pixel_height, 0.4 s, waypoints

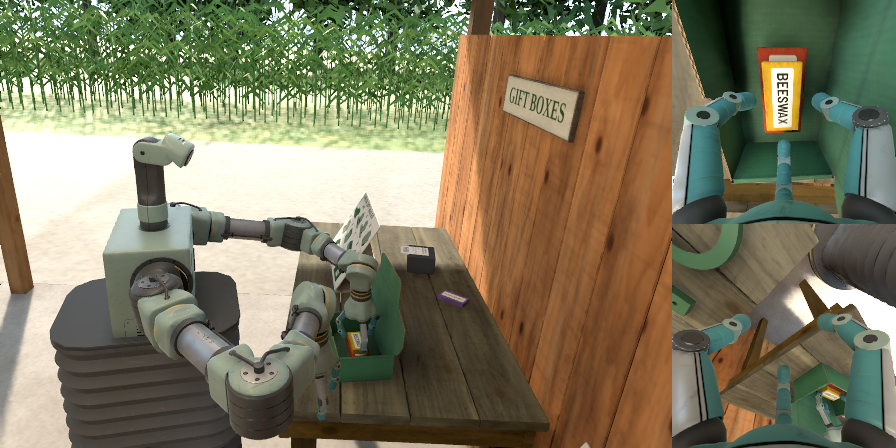R -9 736 860, 5 100 5, -29 -3 96, 85, tips 0 -50 146, 44 25 147, -44 25 147. L 109 829 1228, 4 99 12, 77 -10 63, 74, tips 0 44 147, 38 -22 147, -41 -24 147. Base. Camera 904, 2 36 93, 100 -5 0

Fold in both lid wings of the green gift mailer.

R314396168500500500501t500500500i500500500m500500500 L359323122500500500499t500501500i501500500m503501500 B500500500
